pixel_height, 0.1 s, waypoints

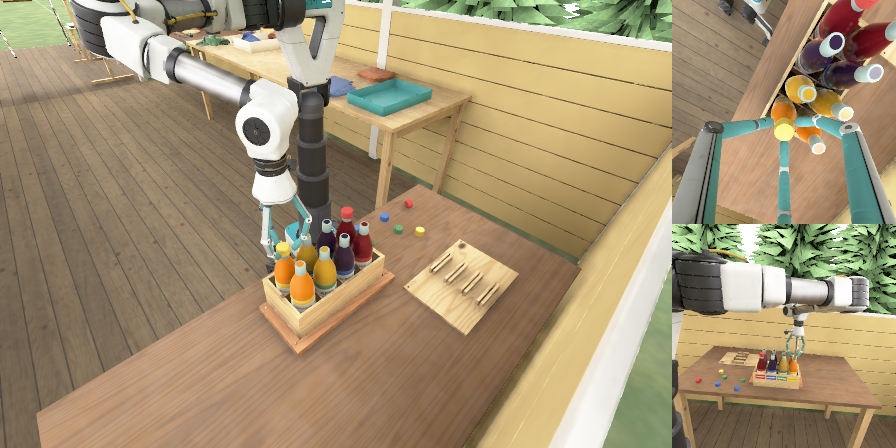R -113 506 501, 1 100 -1, 67 -2 -74, 36, tips 0 -24 199, 21 13 199, -21 13 199. Base. Camera 721, 1 66 76, 100 -2 0

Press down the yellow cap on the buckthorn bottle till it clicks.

R281240236502500501501t500499501i500500500m499500500 B500500500
